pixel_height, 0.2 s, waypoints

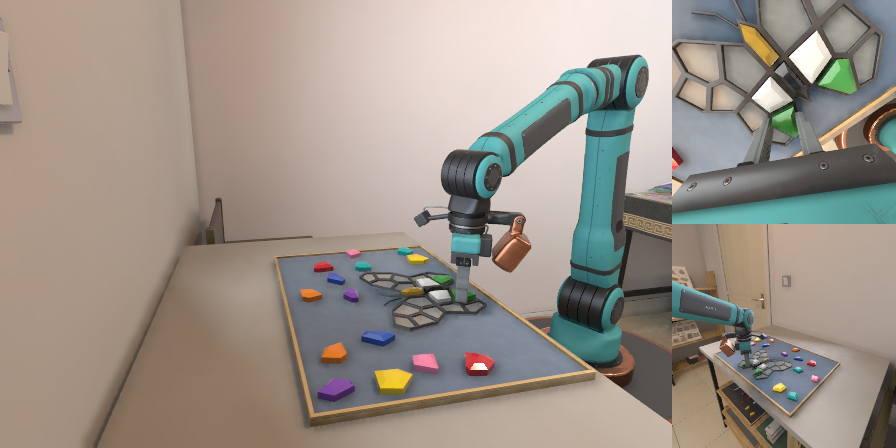R 239 323 713, 0 100 0, 31 0 95, 33. Camera 355, 0 26 97, 100 0 0

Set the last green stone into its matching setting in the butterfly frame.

R461292029500500500510
